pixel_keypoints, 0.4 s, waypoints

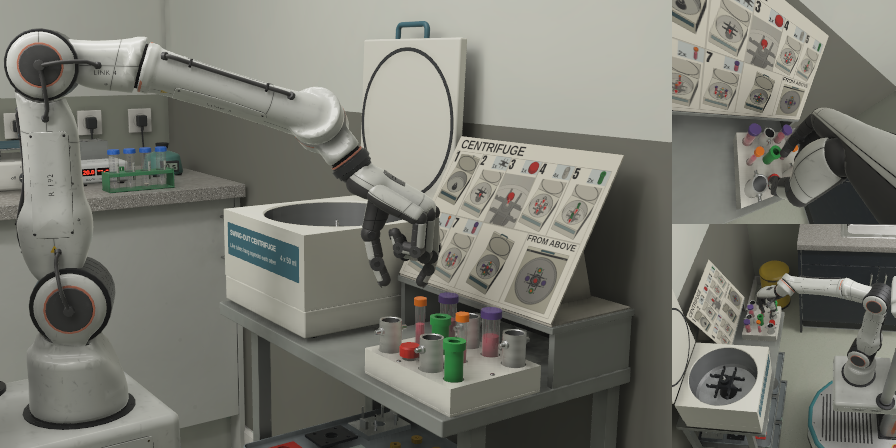R 110 84 1446, 1 97 24, 100 1 -10, 23, tips 21 36 177, 22 98 178, 9 62 105, -14 57 94, -31 56 85. Base. Camera 531, 0 -98 -19

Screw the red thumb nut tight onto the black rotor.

R574519486559627482588628483t500500500i500500500m500500500r500500500l500500500 B500500500
